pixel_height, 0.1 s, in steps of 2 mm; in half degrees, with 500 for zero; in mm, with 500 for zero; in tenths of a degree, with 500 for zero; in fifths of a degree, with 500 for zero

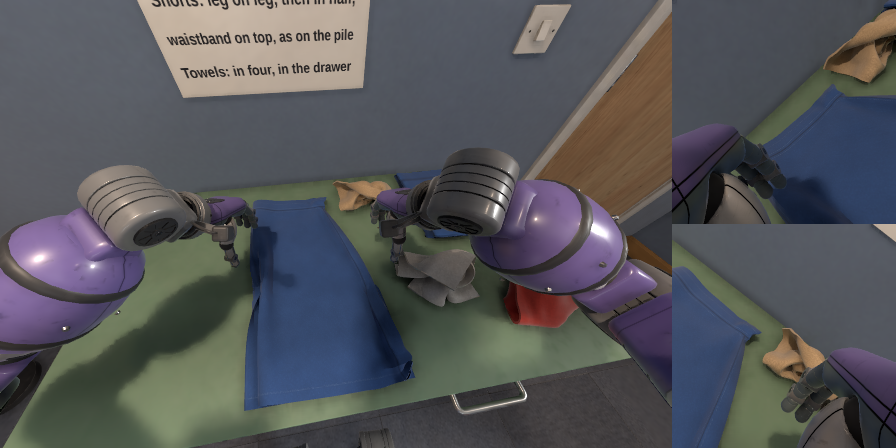R 97 345 272, -1 100 0, -22 0 97, 80, tips 15 -1 124, 21 94 125, 4 94 125, -13 95 121. L -187 364 274, 0 100 0, -10 0 -100, 80, tips 15 1 124, 21 -94 125, 4 -94 125, -12 -94 121. Base. Head -9 49. Camera 1245, 0 75 66, 100 0 0

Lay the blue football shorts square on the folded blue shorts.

R368243439499498503499t500500500i500500500m500500500r500500500 L250251433500492497499t500500500i500500500m500500500r500500500 B500500500
